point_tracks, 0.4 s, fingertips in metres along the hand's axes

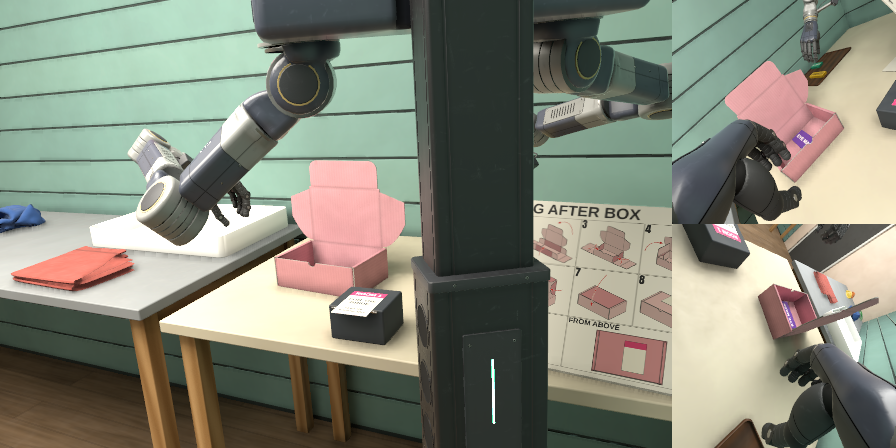R 355 -26 1447, 7 86 50, -100 7 3, 62, tips 15 8 124, 21 85 125, 4 85 126, -12 86 122, -28 88 109. L -229 -18 1325, 31 89 33, -76 44 -48, 35, tips 15 -22 124, 21 -72 125, 4 -72 125, -12 -72 121, -27 -74 109. Base. Camera 532, -8 -96 -25
0: (480.8, 168.4, 1.386)
1: (495.0, 211.3, 1.445)
2: (461.7, 213.6, 1.448)
3 thumb: (0.015, 0.008, 0.124)
4 index: (0.021, 0.085, 0.125)
5 middle: (0.004, 0.085, 0.126)
6 ring: (-0.012, 0.086, 0.122)
7 little: (-0.028, 0.088, 0.109)
10: (213.9, 166.1, 1.286)
11: (223.7, 220.3, 1.312)
12: (244.0, 209.9, 1.338)
13 thumb: (0.015, -0.022, 0.124)
14 index: (0.021, -0.072, 0.125)
15 middle: (0.004, -0.072, 0.125)
16 ring: (-0.012, -0.072, 0.121)
17 little: (-0.027, -0.074, 0.109)
base: (0.000, 0.000, 0.000)

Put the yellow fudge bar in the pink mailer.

0: (501.7, 173.2, 1.449)
1: (519.0, 215.3, 1.494)
2: (485.9, 215.2, 1.520)
4 index: (0.021, 0.086, 0.125)
6 ring: (-0.013, 0.086, 0.122)
10: (214.0, 166.0, 1.286)
11: (223.6, 220.2, 1.312)
12: (244.0, 209.7, 1.338)
15 middle: (0.004, -0.071, 0.125)
16 ring: (-0.012, -0.072, 0.122)
base: (0.000, 0.000, -0.001)
